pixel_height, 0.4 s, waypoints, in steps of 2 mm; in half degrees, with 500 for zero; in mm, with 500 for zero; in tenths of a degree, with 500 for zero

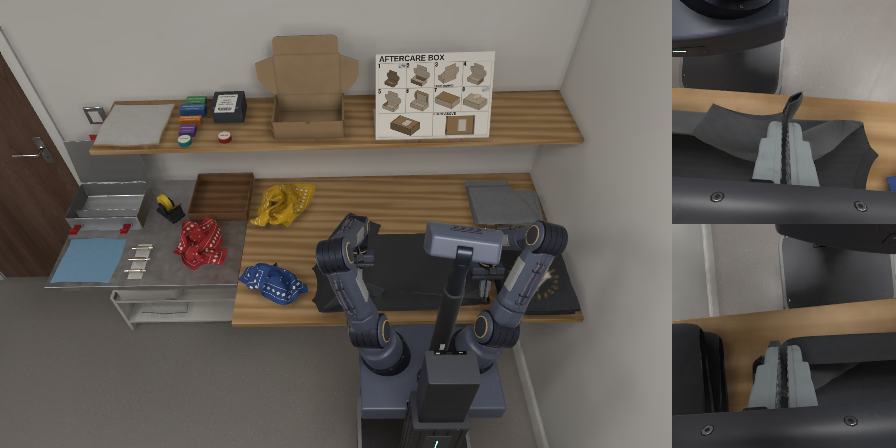R 498 1554 1007, -1 92 -39, -100 -1 2, 6. L 32 1465 1006, -1 92 -39, -100 0 2, 4. Base. Camera 2449, -2 75 66, 100 3 0

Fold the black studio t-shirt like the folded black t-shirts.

R481288445495500500502 L356273486496500500496 B500500500
